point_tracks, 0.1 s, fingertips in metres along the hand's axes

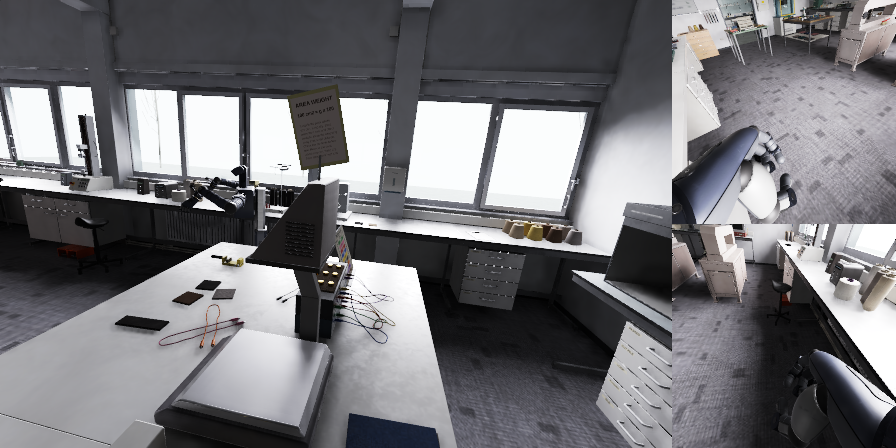R -1363 -282 2888, -26 94 -21, -81 -10 58, 7, tips 18 31 106, 18 63 108, 7 43 74, -10 40 66, -21 39 59. L -1191 -96 2211, -44 75 49, 44 -29 85, 7, tips 17 -32 107, 18 -63 108, 6 -44 74, -10 -40 66, -22 -39 59. Base. Camera 761, 7 -97 -25
0: (207.0, 185.0, 2.913)
1: (203.6, 195.7, 2.880)
2: (202.2, 195.6, 2.896)
3 thumb: (0.018, 0.031, 0.106)
4 index: (0.018, 0.063, 0.108)
5 middle: (0.007, 0.043, 0.074)
6 ring: (-0.010, 0.040, 0.066)
7 little: (-0.021, 0.039, 0.059)
10: (186.9, 198.8, 2.153)
11: (185.6, 210.4, 2.222)
12: (182.6, 211.3, 2.200)
13 thumb: (0.017, -0.032, 0.107)
14 index: (0.018, -0.063, 0.108)
15 middle: (0.006, -0.044, 0.074)
16 ring: (-0.010, -0.040, 0.066)
17 little: (-0.022, -0.039, 0.059)
base: (0.000, 0.000, 0.000)

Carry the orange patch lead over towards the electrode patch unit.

0: (207.1, 184.9, 2.913)
1: (203.6, 195.6, 2.880)
2: (202.2, 195.5, 2.896)
10: (187.0, 198.8, 2.152)
11: (185.7, 210.4, 2.222)
12: (182.6, 211.3, 2.200)
13 thumb: (0.017, -0.031, 0.107)
15 middle: (0.006, -0.044, 0.075)
16 ring: (-0.010, -0.040, 0.067)
17 little: (-0.021, -0.039, 0.059)
base: (0.034, 0.000, 0.021)
